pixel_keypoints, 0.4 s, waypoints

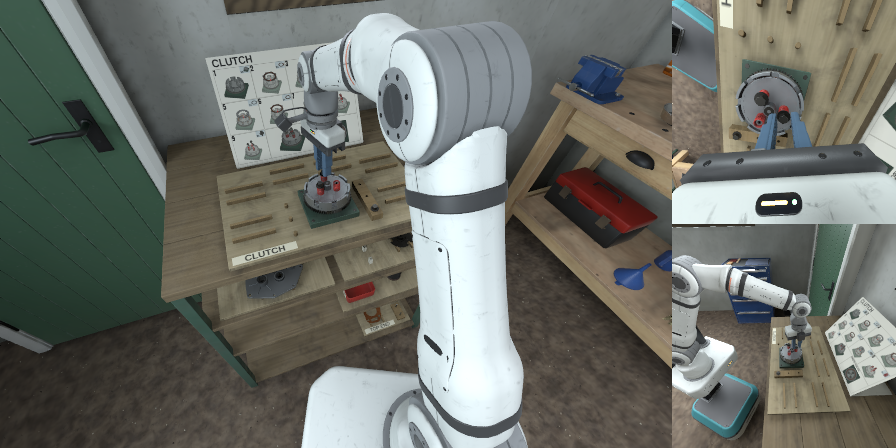R -30 -137 714, 0 66 75, -58 -61 54, 20. Camera 569, 0 -66 -76

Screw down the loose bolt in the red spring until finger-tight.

R485348501490417515482415488
